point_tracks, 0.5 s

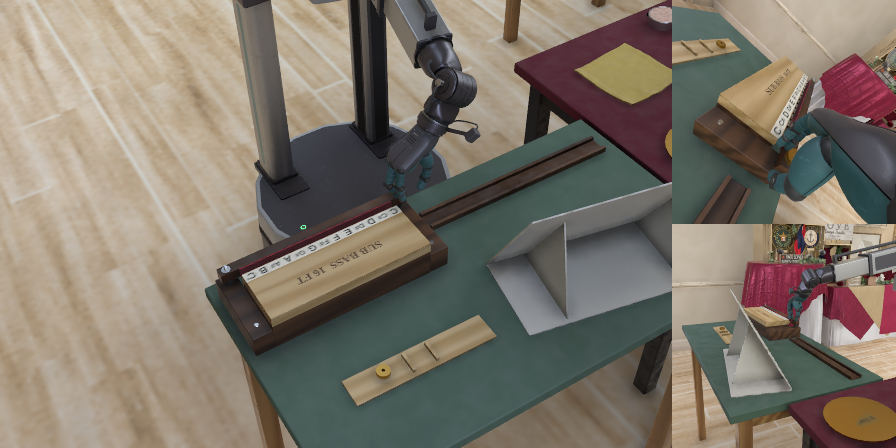R 153 -71 1786, 6 70 71, -87 39 -30, 36, tips 15 23 122, 24 72 123, 8 76 123, -9 31 78, -18 32 70. Base. Camera 1334, -7 -70 -71
0: (409.2, 143.8, 1.700)
1: (420.9, 183.2, 1.795)
2: (397.8, 193.5, 1.778)
3: (0.015, 0.023, 0.122)
4: (0.024, 0.072, 0.123)
5: (0.008, 0.076, 0.123)
6: (-0.009, 0.031, 0.078)
7: (-0.018, 0.032, 0.070)
base: (0.000, 0.000, 0.000)

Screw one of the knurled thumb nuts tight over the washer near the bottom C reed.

0: (398.1, 135.7, 1.720)
1: (410.1, 175.2, 1.814)
2: (387.5, 185.2, 1.797)
3: (0.014, 0.023, 0.122)
4: (0.024, 0.072, 0.122)
5: (0.006, 0.073, 0.123)
7: (-0.018, 0.033, 0.070)
